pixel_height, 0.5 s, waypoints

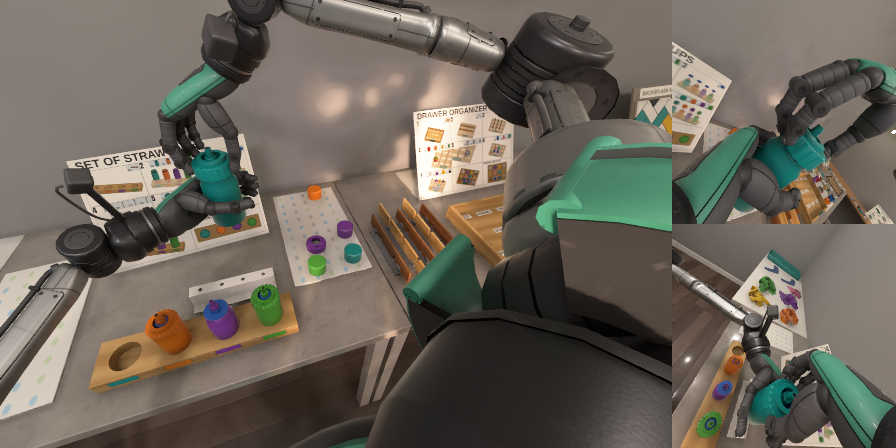R -187 215 357, 0 100 -2, -100 0 -3, 50, tips 15 11 124, 21 74 125, 4 77 125, -13 71 122, -27 71 109. L -145 276 372, 99 5 14, 14 0 -99, 48, tips 15 -16 124, 21 -78 125, 4 -80 125, -12 -81 121, -27 -81 109. Base. Head -44 42. Camera 613, 1 68 73, 100 -1 0

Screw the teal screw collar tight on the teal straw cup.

R208163398500500500486t500523496i499487497m500491498r501499499l500500500 L247191337500500500491t500500500i500510500m500509500r500510500l500510500 B500500500 E501500
